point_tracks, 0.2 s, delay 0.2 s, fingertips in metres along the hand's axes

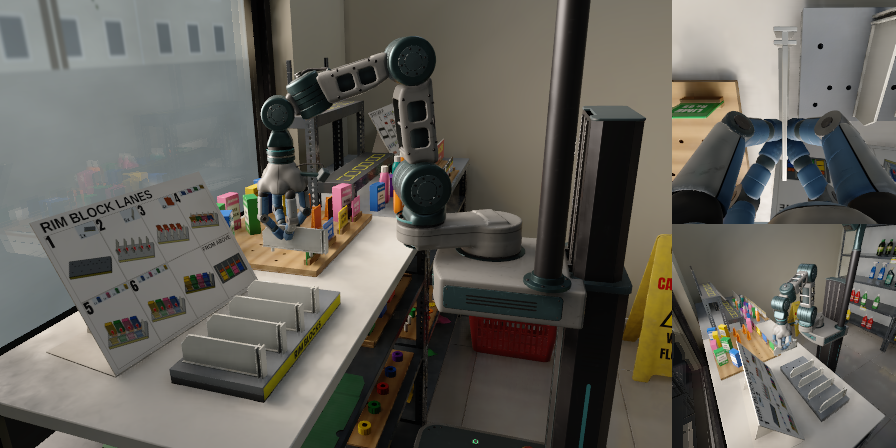R -112 17 1177, 3 95 32, -91 16 -38, 4, tips 0 -11 156, 12 0 157, 0 12 156, -11 0 156. Base. Camera 1395, -4 -95 -31
0: (281.6, 178.2, 1.139)
1: (290.0, 229.7, 1.182)
2: (280.0, 231.4, 1.173)
3 thumb: (0.000, -0.011, 0.156)
4 index: (0.012, 0.000, 0.157)
5 middle: (0.000, 0.012, 0.156)
6 ring: (-0.011, 0.000, 0.156)
base: (0.000, 0.000, 0.000)

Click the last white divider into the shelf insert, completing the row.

0: (283.7, 204.1, 1.094)
1: (291.7, 256.9, 1.135)
2: (282.9, 258.7, 1.128)
3 thumb: (0.000, 0.016, 0.138)
4 index: (-0.027, 0.000, 0.125)
5 middle: (0.000, -0.025, 0.126)
6 ring: (0.025, 0.000, 0.126)
